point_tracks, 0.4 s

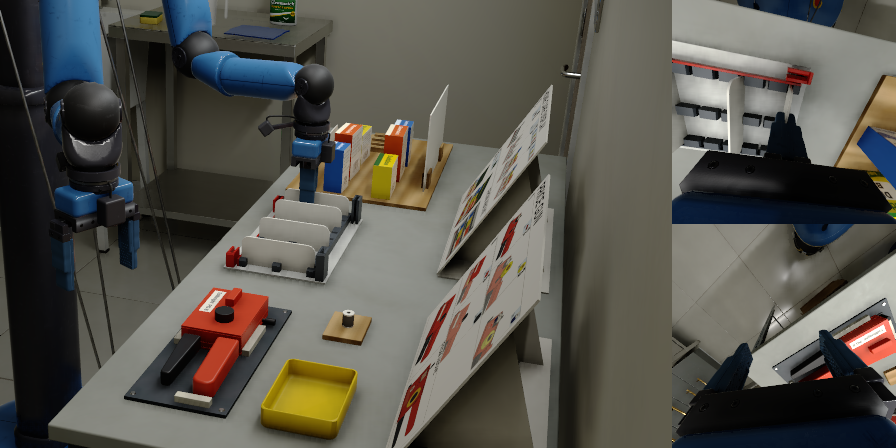R -328 62 1275, -6 93 37, 65 -25 72, 94. L -55 -54 1809, -6 92 38, 24 -35 91, 2. Base. Camera 683, 6 -92 -38
0: (93.3, 185.7, 1.230)
1: (61.0, 279.9, 1.234)
2: (130.0, 256.4, 1.316)
10: (310.1, 136.4, 1.763)
11: (308.2, 193.5, 1.819)
12: (305.3, 197.2, 1.799)
base: (0.000, 0.000, 0.000)

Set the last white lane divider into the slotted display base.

0: (93.4, 185.6, 1.231)
1: (61.0, 279.8, 1.234)
2: (130.0, 256.3, 1.316)
10: (310.2, 136.7, 1.764)
11: (309.8, 192.0, 1.829)
12: (303.7, 199.4, 1.789)
